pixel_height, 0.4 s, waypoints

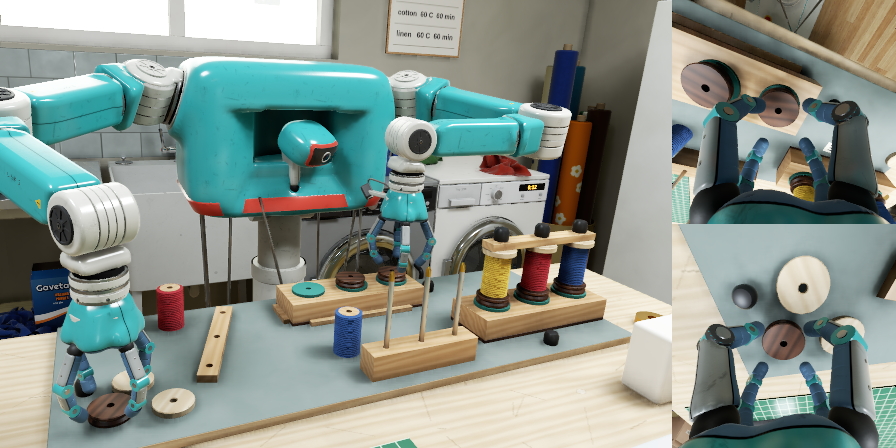R -243 380 546, 0 100 1, 86 0 -51, 59, tips 0 -36 123, 37 0 123, 0 36 123, -36 0 123. L 129 327 909, 0 100 0, 0 0 100, 57, tips 0 35 123, 35 0 123, 0 -36 123, -35 0 123. Base. Camera 422, 1 28 96, 100 -5 0

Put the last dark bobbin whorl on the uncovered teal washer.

R109404029500500500491t500503501i496500501m500495500r506500500 L438231151501486500479t500488500i488500500m500511500r512500500 B500500500
